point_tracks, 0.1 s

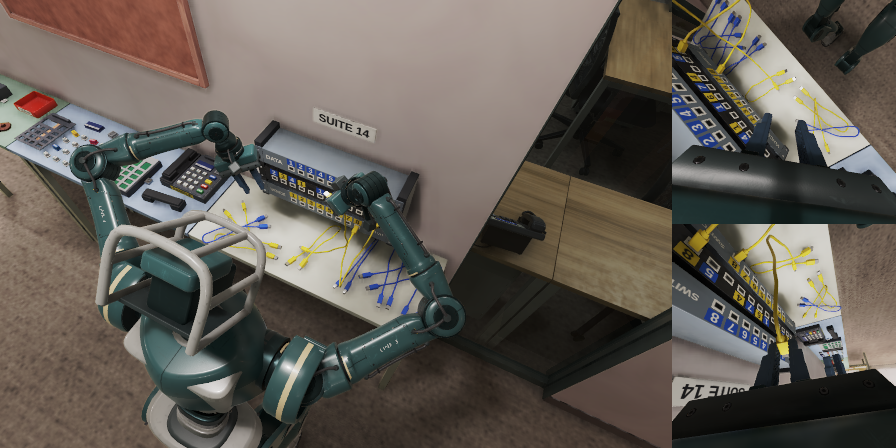R -7 -68 1022, -38 3 92, -70 65 -31, 14. L -232 -105 1095, 29 63 72, -95 27 15, 34. Base. Camera 1929, 4 -59 -81
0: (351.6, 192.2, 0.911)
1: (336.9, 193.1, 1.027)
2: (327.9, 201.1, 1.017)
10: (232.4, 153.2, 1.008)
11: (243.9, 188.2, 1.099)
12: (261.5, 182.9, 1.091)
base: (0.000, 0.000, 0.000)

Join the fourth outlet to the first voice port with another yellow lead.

0: (356.2, 181.2, 0.870)
1: (335.3, 180.6, 0.980)
2: (329.6, 185.3, 0.974)
10: (237.9, 154.1, 1.013)
11: (249.7, 191.2, 1.096)
12: (267.1, 183.8, 1.093)
